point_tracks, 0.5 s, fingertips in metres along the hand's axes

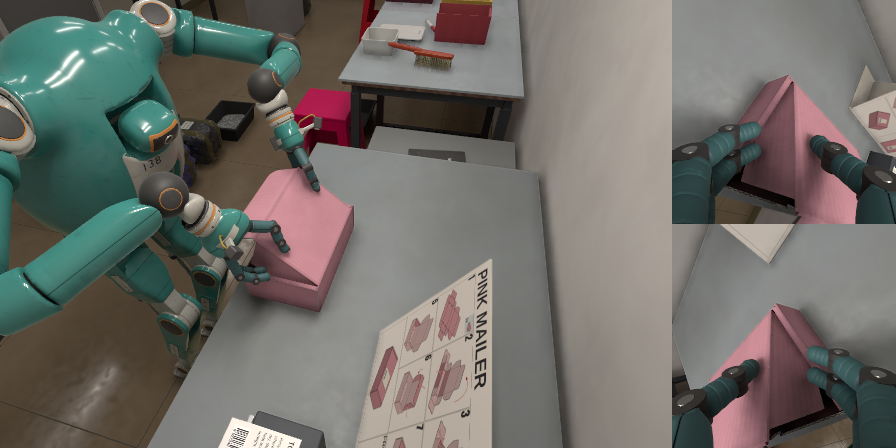R -122 69 781, 60 48 64, -65 76 3, 45, tips 0 -32 146, 12 30 147, -12 30 147. L -53 -92 938, 43 87 25, 20 18 -96, 47, tips 0 34 145, 12 -30 147, -12 -30 147. Base. Camera 726, -3 -71 -70
0: (221.3, 229.3, 0.704)
1: (281.5, 246.1, 0.780)
2: (259.6, 272.1, 0.782)
3 thumb: (0.000, -0.032, 0.146)
4 index: (0.012, 0.030, 0.147)
5 middle: (-0.012, 0.030, 0.147)
10: (287.8, 134.3, 0.908)
11: (314.1, 184.1, 0.906)
12: (309.7, 181.5, 0.970)
13 thumb: (0.000, 0.034, 0.145)
14 index: (0.012, -0.030, 0.147)
15 middle: (-0.012, -0.030, 0.147)
base: (0.000, 0.000, 0.000)

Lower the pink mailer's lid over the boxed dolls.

0: (212.2, 204.9, 0.662)
1: (273.8, 230.9, 0.738)
2: (247.8, 253.4, 0.744)
3 thumb: (0.000, -0.030, 0.146)
4 index: (0.012, 0.030, 0.146)
10: (288.2, 134.2, 0.908)
11: (313.8, 183.7, 0.915)
12: (310.5, 181.8, 0.963)
13 thumb: (0.000, 0.027, 0.146)
